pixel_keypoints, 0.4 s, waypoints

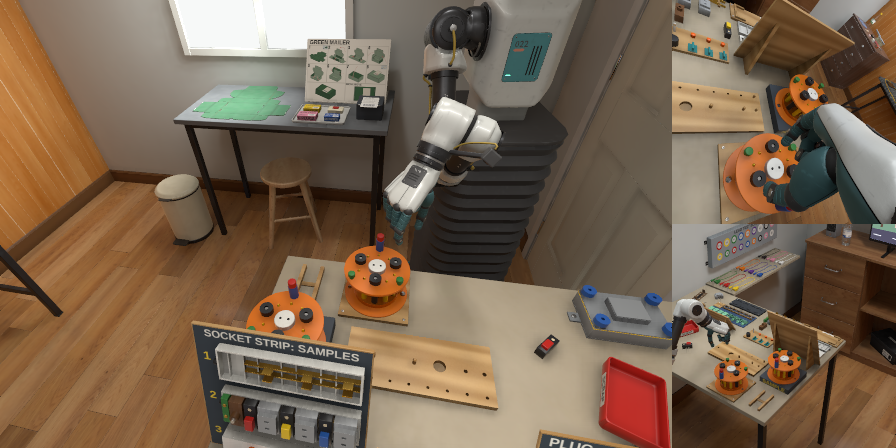R 148 16 697, 4 76 65, -73 47 -50, 30, tips 15 15 125, 15 78 125, 6 43 74, -10 40 66, -22 40 59. Base. Camera 685, -4 -76 -65

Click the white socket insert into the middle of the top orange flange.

done
